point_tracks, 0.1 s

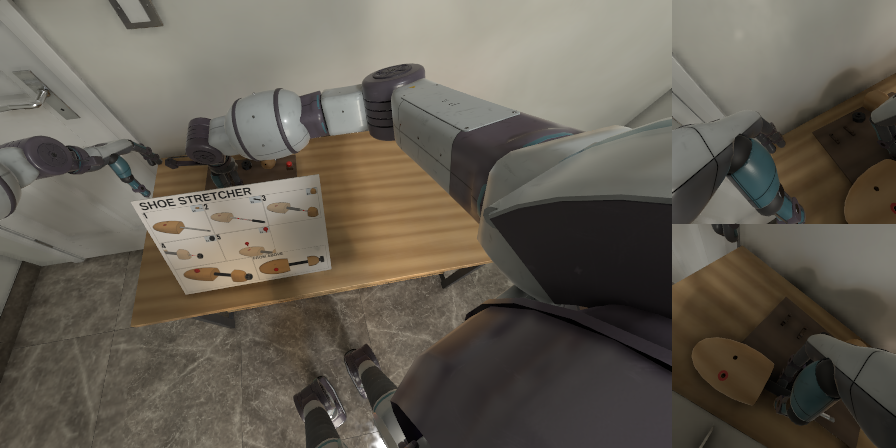R -328 -80 838, 12 80 58, -18 -56 81, 10, tips 22 43 153, 30 73 154, 5 74 154. L -564 -147 778, 20 43 88, 7 89 -45, 97, tips 21 1 154, 30 -116 155, 6 -117 155. Base. Camera 748, 0 -46 -89
0: (220.3, 163.9, 0.768)
1: (233.5, 200.7, 0.826)
2: (234.8, 196.2, 0.850)
3: (0.022, 0.043, 0.153)
4: (0.030, 0.073, 0.154)
5: (0.005, 0.074, 0.154)
10: (109.6, 146.9, 0.672)
11: (143.1, 190.4, 0.752)
12: (152.9, 159.1, 0.804)
13: (0.021, 0.001, 0.154)
14: (0.030, -0.116, 0.155)
15: (0.006, -0.117, 0.155)
base: (0.000, 0.000, 0.000)

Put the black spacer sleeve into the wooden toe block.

0: (215.3, 161.8, 0.769)
1: (228.7, 197.7, 0.833)
2: (229.7, 194.6, 0.849)
3: (0.024, 0.064, 0.145)
4: (0.029, 0.060, 0.149)
5: (0.006, 0.067, 0.151)
10: (109.6, 146.9, 0.672)
11: (143.1, 190.4, 0.752)
12: (152.9, 159.2, 0.804)
